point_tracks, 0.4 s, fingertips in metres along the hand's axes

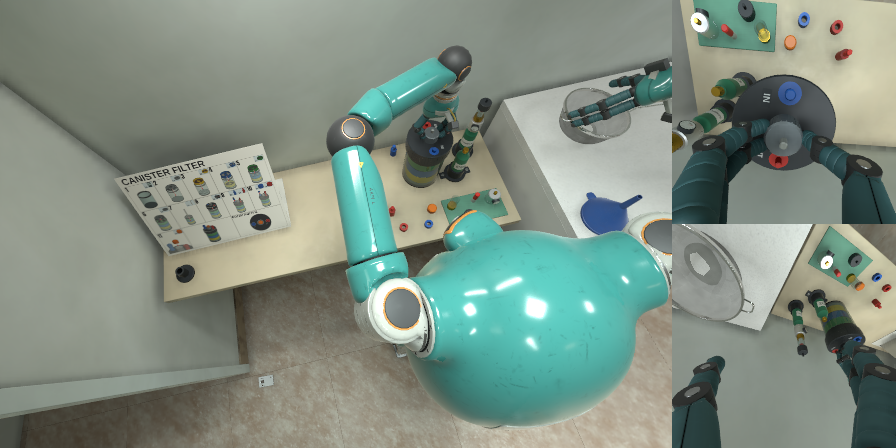R 597 -282 732, -31 -9 95, -76 62 -19, 126, tips 0 -75 146, 12 74 147, -12 74 147. L 273 -259 909, 8 36 93, -97 25 -2, 33, tips 0 26 145, 12 -23 147, -12 -24 146. Base. Camera 988, -8 -37 -93
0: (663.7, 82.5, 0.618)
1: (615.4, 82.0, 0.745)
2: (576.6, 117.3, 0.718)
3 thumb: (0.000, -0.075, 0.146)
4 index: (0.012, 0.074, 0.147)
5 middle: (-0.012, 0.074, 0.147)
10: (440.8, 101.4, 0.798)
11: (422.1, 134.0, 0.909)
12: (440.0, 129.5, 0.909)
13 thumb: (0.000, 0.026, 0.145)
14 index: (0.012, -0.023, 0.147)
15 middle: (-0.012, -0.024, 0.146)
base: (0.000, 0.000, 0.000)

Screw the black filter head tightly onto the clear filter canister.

0: (663.8, 82.6, 0.618)
1: (615.5, 82.1, 0.745)
2: (576.7, 117.4, 0.718)
10: (440.0, 104.2, 0.807)
11: (424.2, 135.4, 0.918)
12: (436.8, 132.3, 0.918)
13 thumb: (0.000, 0.000, 0.134)
14 index: (0.012, -0.002, 0.140)
15 middle: (-0.012, -0.003, 0.139)
